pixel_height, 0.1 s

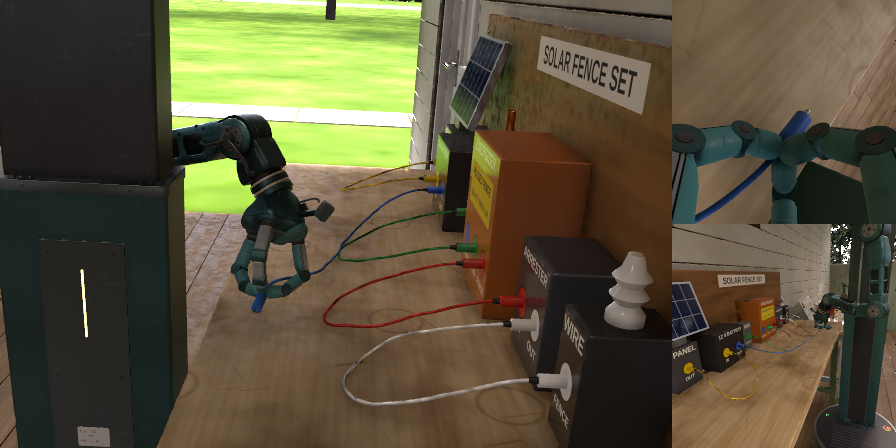R -85 419 920, -10 77 -63, -92 -31 -23, 1, tips 0 -10 137, 5 3 133, -10 6 136. Base. Camera 469, 1 32 95, 100 -5 0

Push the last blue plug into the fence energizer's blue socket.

R274290053496484500499t500512491i490494491m515492487 B500500500
